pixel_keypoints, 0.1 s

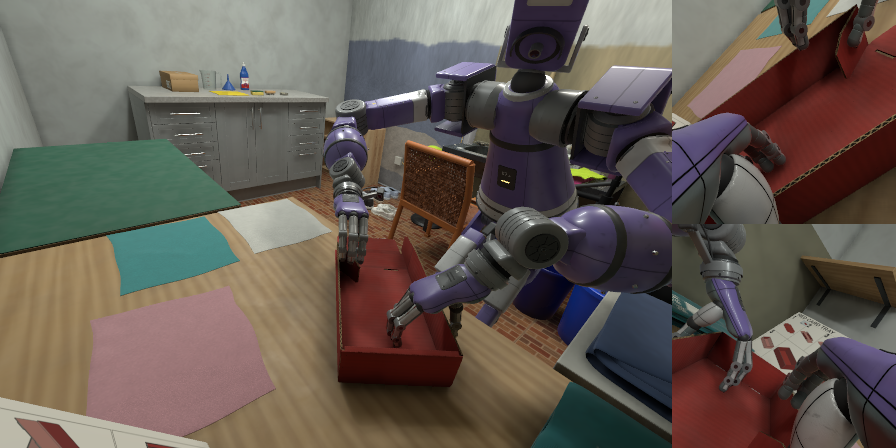R 38 66 613, -6 99 -13, 6 -13 -99, 54, tips 16 13 124, 21 82 125, 4 82 125, -12 82 121. L 149 178 524, -6 88 46, 100 4 5, 86, tips 15 3 124, 21 -97 125, 4 -98 125, -13 -97 122. Base. Camera 406, 8 -88 -46

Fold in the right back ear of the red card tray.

R522458504517546499521545510t498500500r500500500 L599575506618660505554659507t500499500i500499500m500495501r500500500 B500500500
